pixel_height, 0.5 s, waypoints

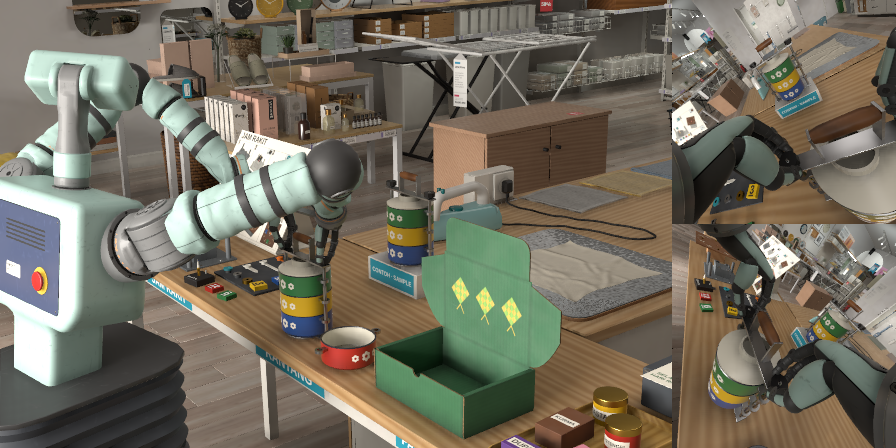R -49 627 1831, -20 98 6, 29 0 96, 15, tips 15 26 104, 22 53 105, 3 55 105. L -131 629 1949, 17 98 -12, -58 1 -81, 18, tips 13 -23 104, 17 -53 105, 4 -55 105. Base. Camera 812, -1 29 96, 100 4 0

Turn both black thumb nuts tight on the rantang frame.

R321258186500510500485t501518494i495486495m500490497 L285243184500502500483t502471488i500520492m500509496 B500500500
